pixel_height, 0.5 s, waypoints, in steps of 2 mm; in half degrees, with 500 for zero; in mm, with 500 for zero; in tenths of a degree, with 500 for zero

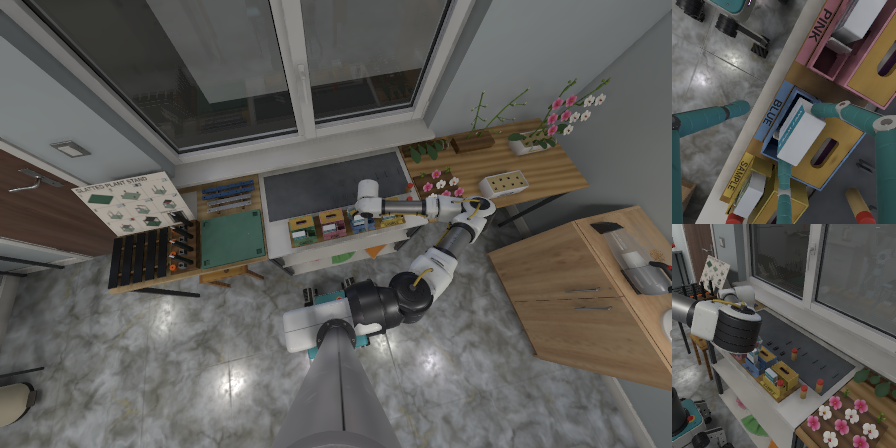R 121 1047 418, 0 100 -2, -20 2 98, 76, tips 0 -50 199, 36 20 200, -36 21 200. Base. Camera 1929, 0 93 36, 100 0 0

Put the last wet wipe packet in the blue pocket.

R359223422500500500485t500500500i491499499m509499499 B500500500
